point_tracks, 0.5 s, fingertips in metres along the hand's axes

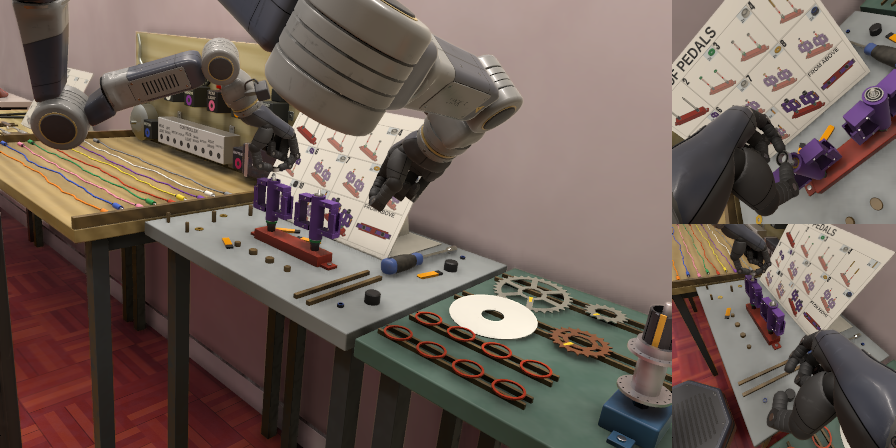R 50 -27 805, -55 79 27, 4 -30 95, 14, tips 17 26 106, 17 67 108, 6 43 74, -10 40 66, -21 39 59. L -123 -101 1105, -9 95 31, -79 13 -60, 6, tips 18 -32 106, 18 -61 108, 6 -45 63, -10 -43 56, -22 -42 50. Base. Camera 390, 9 -95 -30
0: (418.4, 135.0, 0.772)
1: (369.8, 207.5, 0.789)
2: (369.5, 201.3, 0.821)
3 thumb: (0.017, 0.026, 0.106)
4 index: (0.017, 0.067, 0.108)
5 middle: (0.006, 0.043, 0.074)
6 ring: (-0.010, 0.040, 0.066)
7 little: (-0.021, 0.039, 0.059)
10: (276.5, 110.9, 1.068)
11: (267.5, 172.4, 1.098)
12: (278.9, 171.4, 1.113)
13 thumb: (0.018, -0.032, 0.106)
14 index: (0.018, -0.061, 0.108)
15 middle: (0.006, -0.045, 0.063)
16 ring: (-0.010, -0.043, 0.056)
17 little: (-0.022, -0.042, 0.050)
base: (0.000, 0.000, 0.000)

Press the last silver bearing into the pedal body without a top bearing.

0: (418.5, 135.0, 0.772)
1: (369.9, 207.6, 0.788)
2: (369.6, 201.3, 0.821)
3 thumb: (0.017, 0.027, 0.106)
10: (275.6, 120.1, 1.073)
11: (268.3, 180.9, 1.105)
12: (276.9, 180.0, 1.117)
13 thumb: (0.018, -0.036, 0.104)
14 index: (0.019, -0.055, 0.105)
15 middle: (0.006, -0.045, 0.062)
17 little: (-0.021, -0.042, 0.051)
